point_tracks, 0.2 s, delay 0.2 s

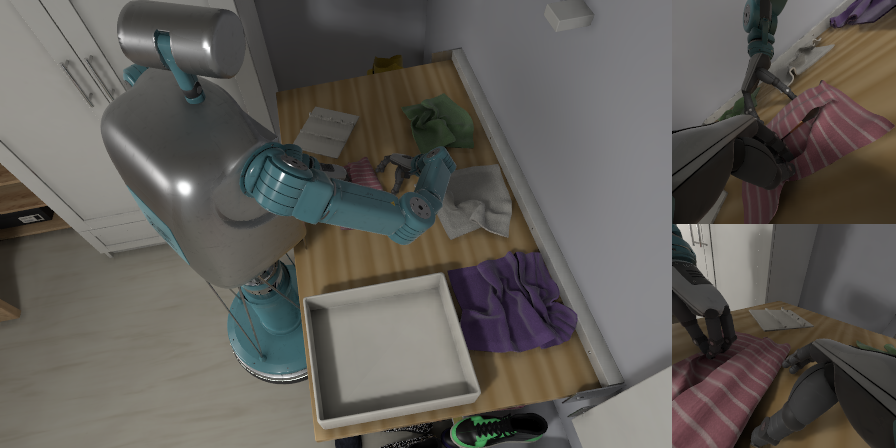R 155 -130 1398, -39 60 70, -32 -80 51, 91, tips 15 -6 124, 21 100 126, 4 100 125. L 9 -95 1399, 17 56 81, -92 38 -7, 0, tips 15 -44 122, 21 -58 124, 4 -55 124. Base. Camera 1915, -11 -54 -84
0: (404.9, 153.2, 1.313)
1: (392.4, 194.7, 1.369)
2: (378.8, 167.3, 1.426)
3: (0.015, -0.006, 0.124)
4: (0.021, 0.100, 0.126)
5: (0.004, 0.100, 0.125)
10: (331.1, 166.4, 1.301)
11: (334.8, 193.4, 1.398)
12: (340.8, 191.0, 1.399)
13: (0.015, -0.044, 0.122)
14: (0.021, -0.058, 0.124)
15: (0.004, -0.055, 0.124)
base: (0.000, 0.000, 0.000)

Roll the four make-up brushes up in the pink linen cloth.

0: (404.9, 153.3, 1.314)
1: (392.4, 194.8, 1.370)
2: (379.0, 167.6, 1.426)
4: (0.021, 0.099, 0.126)
5: (0.004, 0.099, 0.126)
10: (331.1, 165.6, 1.300)
11: (334.8, 192.7, 1.396)
12: (340.8, 190.2, 1.398)
13: (0.018, -0.063, 0.113)
14: (0.020, -0.044, 0.119)
15: (0.004, -0.050, 0.121)
